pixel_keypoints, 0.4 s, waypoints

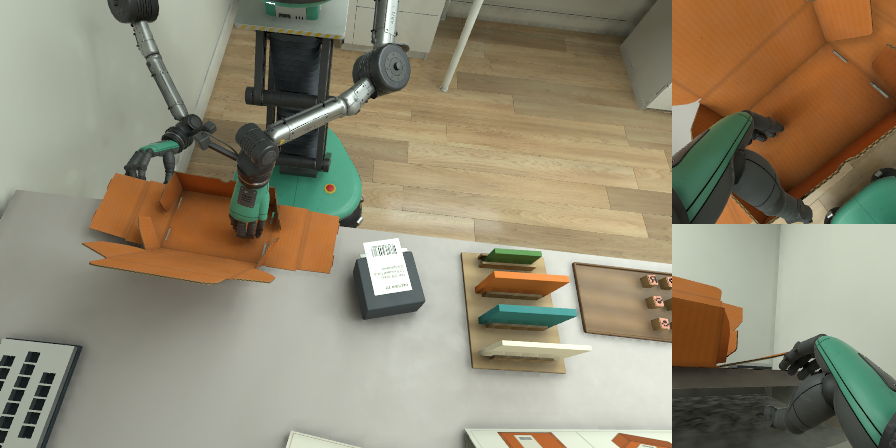R -443 -91 981, -2 99 -16, -46 -15 -88, 51, tips 15 14 124, 21 80 125, 4 80 126, -13 80 122, -28 85 109. L -195 -42 900, -6 1 100, 30 -95 2, 96, tips 15 10 123, 21 -105 124, 4 -107 125, -12 -107 121, -28 -103 103. Base. Camera 1689, 6 -45 -89

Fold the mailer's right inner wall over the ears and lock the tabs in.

R311363466321439465303430465t500508499i501493499m500496500r500497500l500495500 L404471514421435510406509514t500498500i500499500m499501502r500500500l500499499 B500500500
